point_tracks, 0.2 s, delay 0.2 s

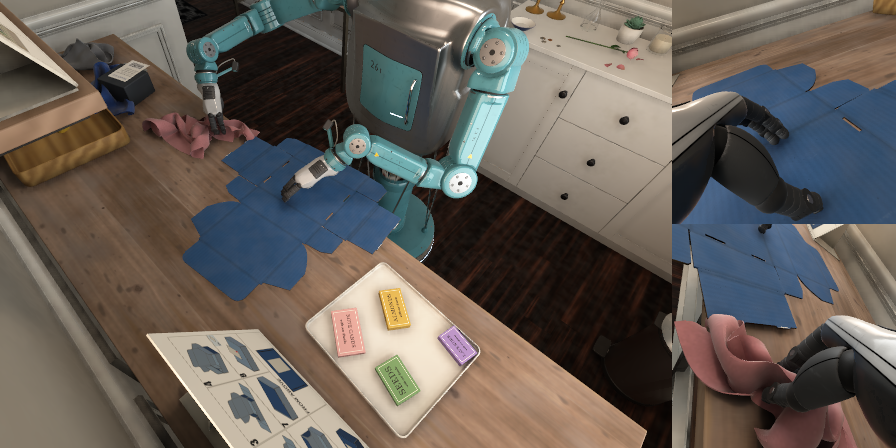R -361 -298 1153, -3 60 80, 13 80 -59, 0, tips 18 37 126, 23 53 126, 4 52 126. L -108 -102 1023, -41 30 86, 67 -54 51, 71, tips 18 -5 125, 21 -89 126, 6 -92 125. Base. Camera 1575, 3 -60 -80
0: (210.6, 94.3, 1.057)
1: (220.1, 125.9, 1.159)
2: (219.7, 130.1, 1.147)
3: (0.018, 0.037, 0.126)
4: (0.023, 0.053, 0.126)
5: (0.004, 0.052, 0.126)
10: (311.5, 167.7, 0.919)
11: (307.7, 178.4, 1.046)
12: (283.9, 194.3, 0.999)
13: (0.018, -0.005, 0.125)
14: (0.021, -0.089, 0.126)
15: (0.006, -0.092, 0.125)
base: (0.000, 0.000, 0.000)

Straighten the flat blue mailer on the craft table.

0: (211.3, 94.8, 1.057)
1: (220.8, 126.1, 1.160)
2: (220.4, 130.8, 1.146)
3: (0.015, 0.037, 0.124)
4: (0.021, 0.058, 0.126)
5: (0.004, 0.057, 0.125)
10: (300.9, 152.0, 0.912)
11: (298.4, 167.6, 1.037)
12: (275.2, 181.9, 0.991)
13: (0.016, -0.005, 0.125)
14: (0.021, -0.088, 0.126)
15: (0.004, -0.089, 0.125)
